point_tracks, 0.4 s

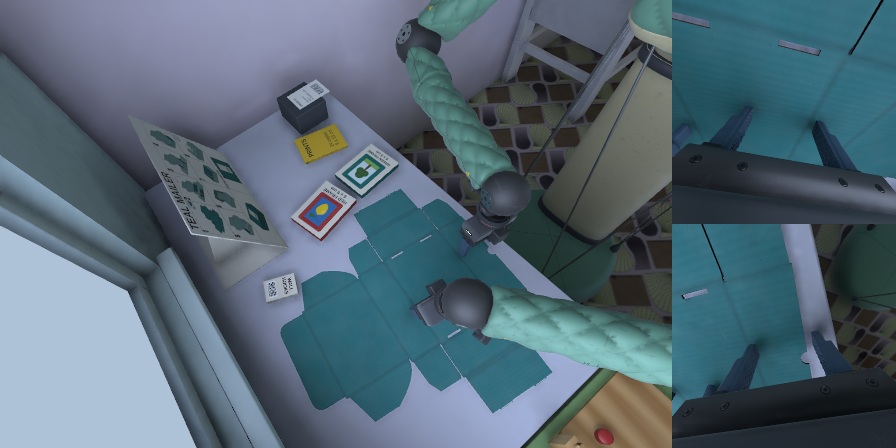R 341 48 873, 7 51 86, 87 -44 20, 70. L 216 177 819, -5 20 98, -87 47 -14, 80. Base. Camera 839, -12 -48 -87
0: (490.4, 216.5, 0.771)
1: (460.5, 251.2, 0.864)
2: (490.0, 234.3, 0.882)
10: (448.6, 301.4, 0.702)
11: (411.3, 311.6, 0.812)
12: (447.7, 289.8, 0.826)
base: (0.000, 0.000, 0.000)

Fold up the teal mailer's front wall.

0: (484.8, 220.1, 0.774)
1: (455.6, 254.4, 0.867)
2: (485.1, 237.5, 0.885)
10: (448.5, 301.5, 0.717)
11: (412.0, 311.5, 0.828)
12: (448.0, 290.1, 0.842)
base: (0.000, 0.000, 0.001)
